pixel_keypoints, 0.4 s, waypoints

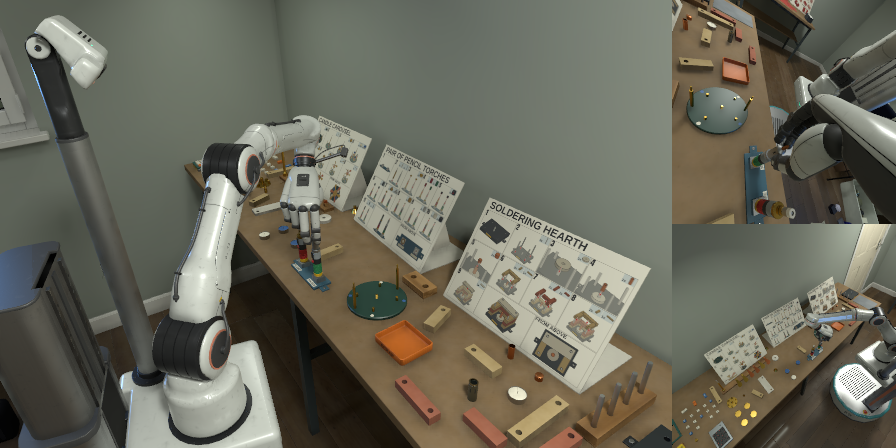R -64 31 1342, 6 87 49, -8 50 -86, 22, tips 22 45 177, 34 87 178, 8 88 178, -14 59 81, -31 58 74. Base. Camera 827, -7 -88 -48

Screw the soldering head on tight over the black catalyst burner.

R473459499472510498482519499t500498500i500502500m500502500r500499509l502497508 B500500500
